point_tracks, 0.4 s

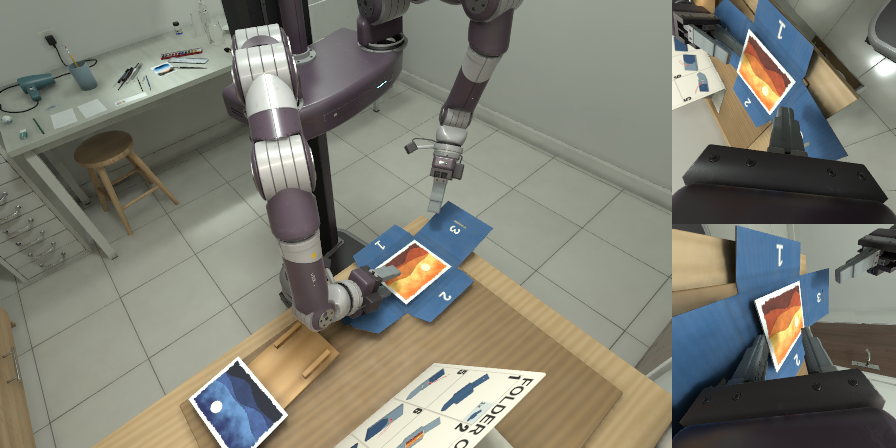R 117 129 859, 71 -12 70, 30 -84 -45, 48. L 241 -40 941, -19 97 15, 33 -8 94, 0. Base. Camera 1558, -7 -67 -74
0: (351.0, 293.9, 0.775)
1: (381.8, 292.2, 0.874)
2: (392.9, 268.6, 0.844)
10: (444.7, 158.0, 0.923)
11: (433.8, 206.6, 0.950)
12: (433.1, 207.0, 0.931)
base: (0.000, 0.000, 0.000)

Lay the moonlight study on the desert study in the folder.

0: (341.7, 295.3, 0.752)
1: (376.1, 289.5, 0.847)
2: (383.7, 273.2, 0.826)
